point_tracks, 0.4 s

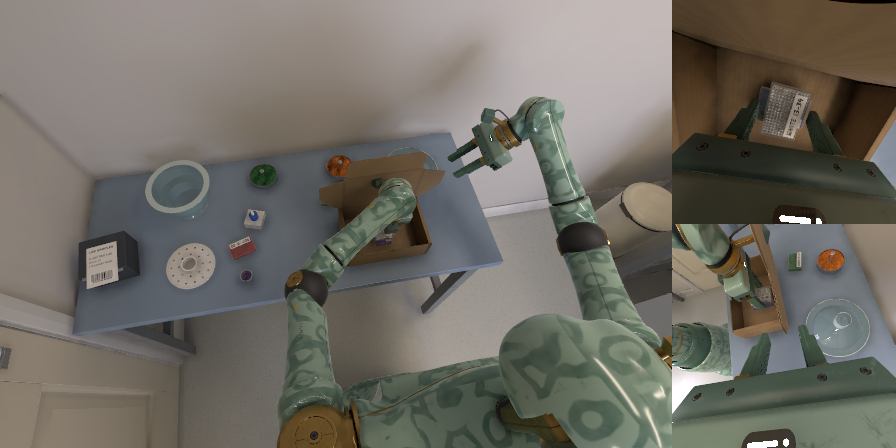R 308 -150 903, -67 42 61, -14 -88 44, 40. L 132 8 1001, -3 32 95, 99 -14 8, 66. Base. Camera 945, 1 -45 -89
0: (500.2, 137.9, 0.829)
1: (458.8, 174.0, 0.890)
2: (451.9, 155.0, 0.916)
10: (389.1, 211.0, 0.887)
11: (396.2, 223.5, 1.005)
12: (366.6, 227.9, 0.998)
base: (0.000, 0.000, 0.000)

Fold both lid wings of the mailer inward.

0: (500.1, 138.0, 0.829)
1: (458.7, 174.1, 0.889)
2: (451.8, 155.1, 0.916)
10: (390.3, 207.3, 0.857)
11: (397.7, 220.8, 0.975)
12: (367.1, 225.1, 0.968)
